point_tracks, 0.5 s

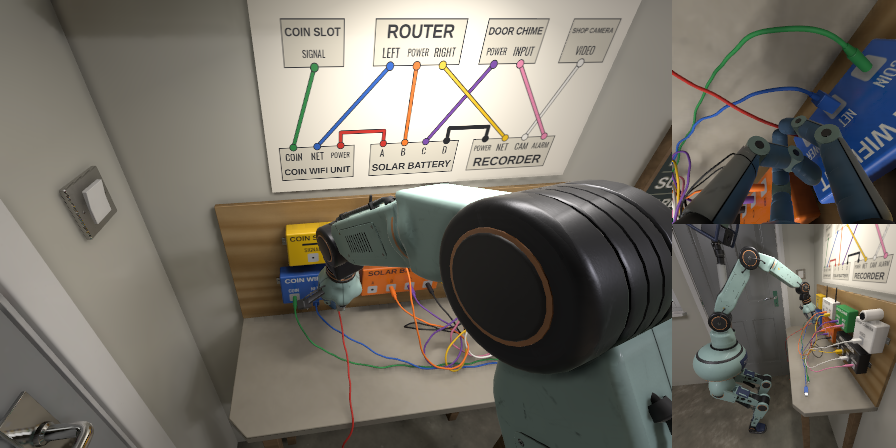R 5 187 710, -3 64 77, -13 -76 63, 12, tips 0 28 101, 7 -2 143, -7 -2 143. Base. Head -8 34. Camera 1428, 0 -83 -56
0: (339.2, 277.4, 0.618)
1: (338.0, 309.6, 0.700)
2: (336.2, 296.9, 0.720)
3: (0.000, 0.028, 0.101)
4: (0.007, -0.002, 0.143)
5: (-0.007, -0.002, 0.143)
base: (0.000, 0.000, 0.000)
head: (-0.132, 0.595)

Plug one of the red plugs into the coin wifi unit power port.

0: (338.9, 275.7, 0.621)
1: (337.8, 309.0, 0.702)
2: (335.6, 293.5, 0.726)
3: (0.000, 0.028, 0.100)
4: (-0.013, 0.001, 0.133)
5: (0.012, 0.001, 0.133)
head: (-0.131, 0.597)
